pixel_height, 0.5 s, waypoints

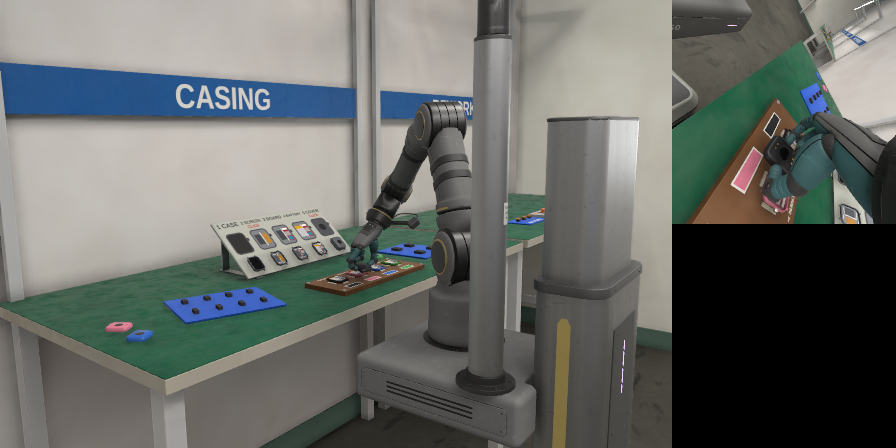R 56 327 1370, -11 98 16, -74 3 -67, 22, tips 14 15 90, 14 62 91, 6 37 57. Base. Camera 364, 0 15 99, 100 2 0

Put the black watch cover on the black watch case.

R338272034483485487497t500502499i500497499m500500501
